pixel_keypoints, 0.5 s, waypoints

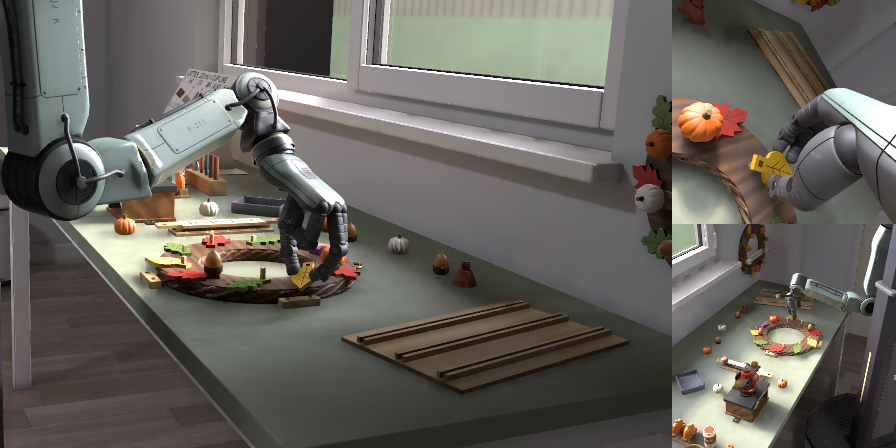R -43 63 1326, -13 99 8, 86 15 -48, 26, tips 18 35 148, 30 81 150, 8 79 149, -13 51 67. Base. Camera 380, 5 -98 -20

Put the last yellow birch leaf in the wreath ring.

R479449502455564502484573501t501496501i499500500m501502501r500496511 B500500500
